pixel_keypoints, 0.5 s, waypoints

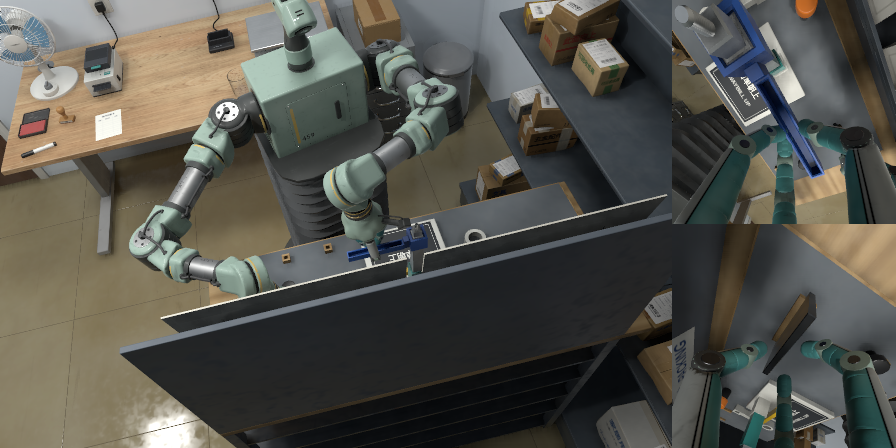R -85 240 1271, 39 55 74, -18 -74 65, 43, tips 0 -30 146, 26 15 146, -26 15 147. L 82 45 1197, 25 50 83, 21 81 -55, 8, tips 0 26 145, 5 -1 147, -5 -1 147. Base. Camera 2137, -12 -56 -82

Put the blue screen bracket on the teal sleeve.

R440617500465669498461631502t500500500i500500500m500500500 L527523565541572555535545564t500473486i465519465m535519466 B500500500
